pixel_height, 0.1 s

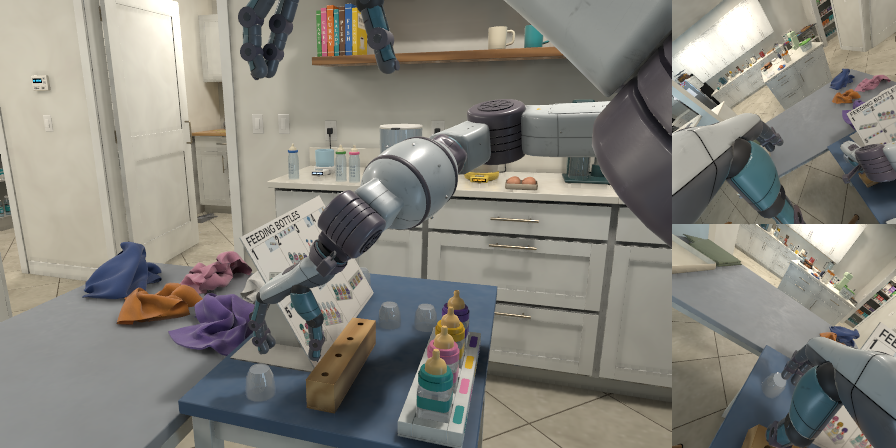R -90 429 817, 2 100 0, -92 2 39, 75, tips 21 10 153, 30 105 155, 5 106 155. L -13 -33 602, 0 100 0, 96 0 -29, 119, tips 22 14 152, 30 -130 154, 6 -130 154. Base. Camera 535, 0 25 97, 100 2 0

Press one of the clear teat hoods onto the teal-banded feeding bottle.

R265351086499495502501t500500500i501500500m500500500 L323059568 B500500500
